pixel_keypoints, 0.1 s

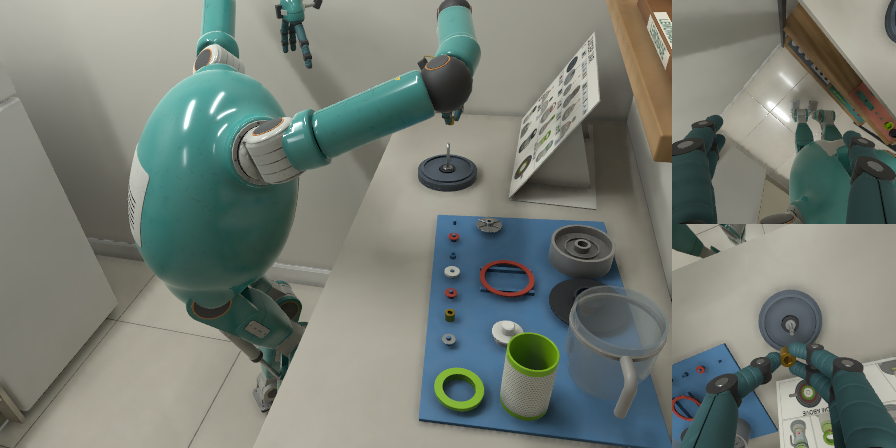R 272 -257 1278, 9 80 59, 52 -54 66, 6, tips 0 -11 145, 12 13 146, -12 13 147. L -100 -451 1424, 10 79 60, 40 52 -75, 126, tips 0 75 145, 12 -74 147, -12 -74 147. Base. Camera 767, -9 -79 -60

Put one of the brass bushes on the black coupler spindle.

R613273515610346516613342512t500510496i500492497m500492497 L455176500472258500453235500 B500500500
